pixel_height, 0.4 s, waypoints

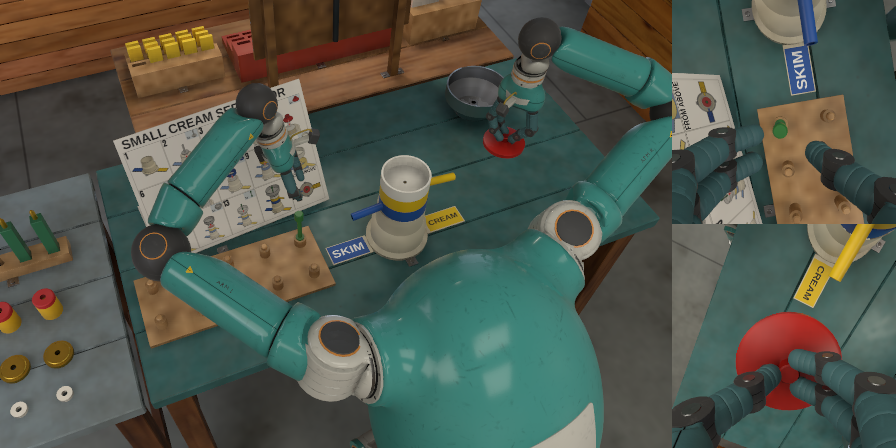R 370 905 911, 1 100 0, -78 0 62, 5, tips 0 -11 145, 12 11 147, -12 12 147. L -63 966 818, 26 97 4, 17 0 -99, 30, tips 0 24 146, 12 -23 146, -12 -23 147. Base. Camera 1174, 1 80 60, 100 -2 0

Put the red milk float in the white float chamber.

R467136289500500500495t500508496i500493497m500492497 L295184209500500500499t500500499i500500500m500500500 B500500500
